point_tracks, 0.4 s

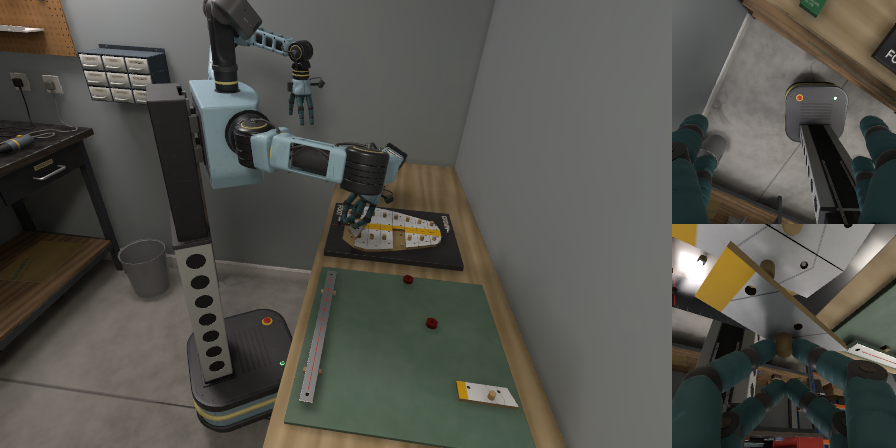R 43 -10 1082, -53 80 27, 38 51 -78, 9, tips 19 -12 131, 19 13 131, -19 8 131, -19 -5 131. L -131 -402 1341, -5 84 54, 40 51 -76, 112, tips 19 66 131, 19 -66 131, -19 -66 131, -19 66 131. Base. Camera 678, 5 -84 -54
0: (371.4, 186.5, 1.050)
1: (347.2, 217.1, 1.094)
2: (351.1, 222.0, 1.071)
3: (0.019, -0.012, 0.131)
4: (0.019, 0.013, 0.131)
5: (-0.019, 0.008, 0.131)
6: (-0.019, -0.005, 0.131)
10: (299.9, 81.5, 1.276)
11: (306.0, 120.5, 1.291)
12: (294.3, 110.6, 1.391)
13: (0.019, 0.066, 0.131)
14: (0.019, -0.066, 0.131)
15: (-0.019, -0.066, 0.131)
16: (-0.019, 0.066, 0.131)
base: (0.000, 0.000, 0.000)

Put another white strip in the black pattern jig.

0: (362.0, 185.4, 1.101)
1: (341.7, 218.1, 1.128)
2: (345.8, 220.9, 1.115)
3: (0.019, -0.010, 0.130)
4: (0.019, 0.008, 0.129)
5: (-0.019, 0.003, 0.129)
6: (-0.019, 0.000, 0.129)
10: (299.7, 81.4, 1.277)
11: (305.8, 120.4, 1.291)
12: (294.2, 110.6, 1.391)
